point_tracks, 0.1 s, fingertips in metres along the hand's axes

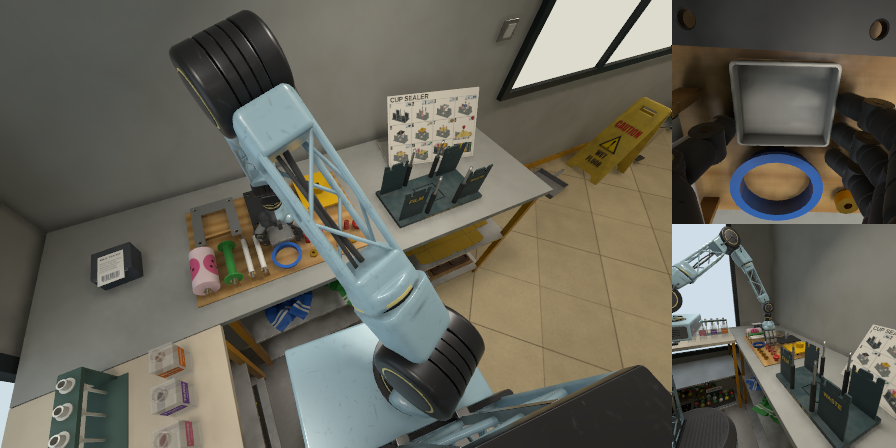R -200 43 1032, 1 60 80, 92 -32 23, 89, tips 0 -57 176, 30 55 178, 0 55 178, -30 54 178. Base. Head -19 53. Camera 888, 0 -60 -80
0: (274.7, 214.3, 0.936)
1: (266.0, 239.6, 1.020)
2: (294.7, 230.0, 1.045)
3 thumb: (0.000, -0.057, 0.176)
4 index: (0.030, 0.055, 0.178)
5 middle: (0.000, 0.055, 0.178)
6 ring: (-0.030, 0.054, 0.178)
base: (0.000, 0.000, 0.000)
head: (-0.335, 0.927)

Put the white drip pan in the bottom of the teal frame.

0: (274.7, 214.5, 0.937)
1: (266.1, 239.8, 1.021)
2: (294.4, 230.3, 1.045)
5 middle: (0.000, 0.055, 0.179)
6 ring: (-0.030, 0.053, 0.178)
